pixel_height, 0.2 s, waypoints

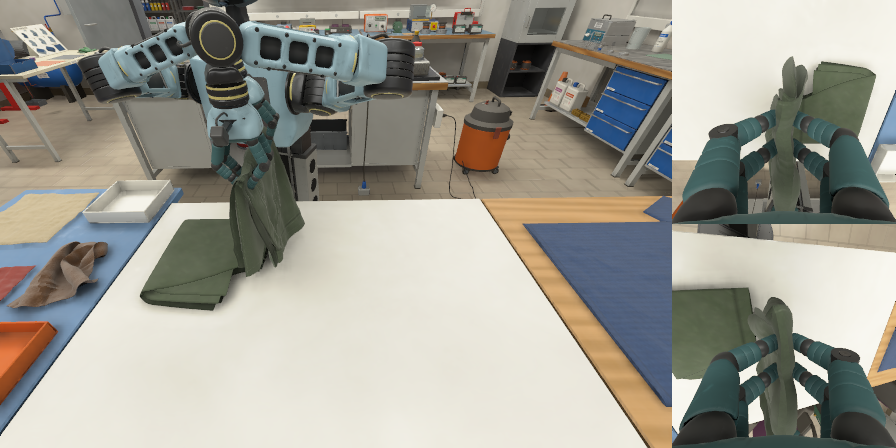R -168 276 650, 28 96 0, 96 -28 1, 3, tips 18 -9 128, 19 11 129, -19 12 129, -19 -9 128. L -166 276 483, 0 100 0, -100 0 -1, 3, tips 18 10 128, 19 -9 128, -19 -10 129, -19 10 129. Base. Camera 571, -1 62 78, 100 1 0

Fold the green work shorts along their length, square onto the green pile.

R262144282500500500497t500525484i500461469m500460468r500537470 L247182283500500500497t500474484i500537470m500537470r500462470 B500500500
